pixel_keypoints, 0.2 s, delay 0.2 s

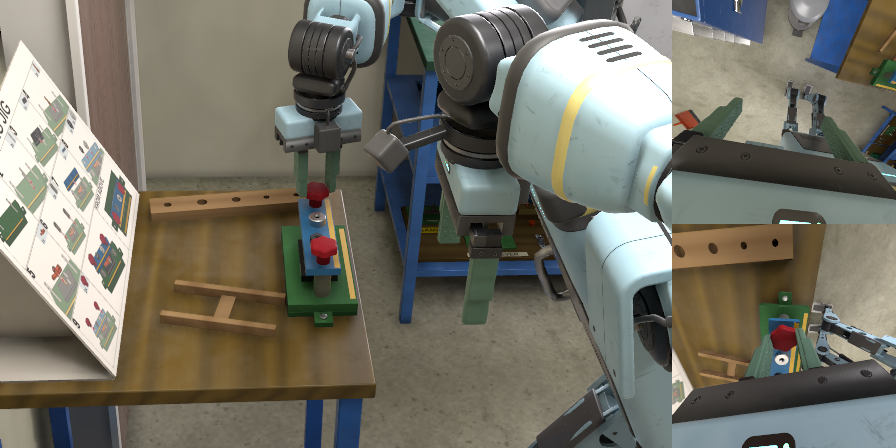R -28 -56 1464, -4 83 56, 93 -17 33, 32. L 113 40 922, -5 83 56, -9 -56 83, 110. Base. Camera 876, 5 -83 -56

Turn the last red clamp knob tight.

R482328500464439505494442494 L640391500 B500500500
